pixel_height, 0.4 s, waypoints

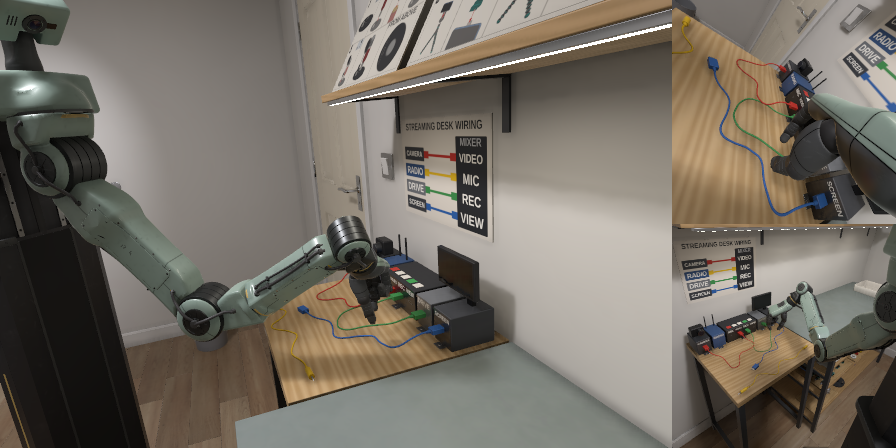R 43 429 868, 13 99 7, 23 -10 97, 15, tips 19 32 149, 21 80 150, 8 52 88, -13 49 79. Base. Camera 504, -2 24 97, 100 10 0

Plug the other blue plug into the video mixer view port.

R340301071511539532499t500500500i500500500m500500500r500500500 B500500500
